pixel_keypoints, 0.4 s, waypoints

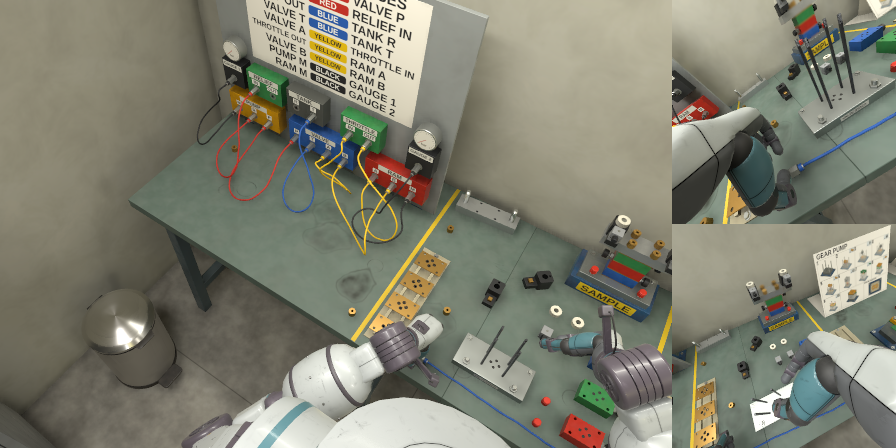R 445 238 1058, -51 11 85, 86 0 51, 15, tips 21 33 153, 23 83 155, 8 54 93. L 209 311 1305, 1 57 82, -60 66 -45, 15, tips 24 -33 133, 25 -84 135, 8 -54 93. Base. Camera 2067, 2 -59 -80

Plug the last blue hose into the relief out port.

R758677533691662505696665508t500501500i500500500 L589657500580692501586679498t500500500i500501500m500500500 B500500500
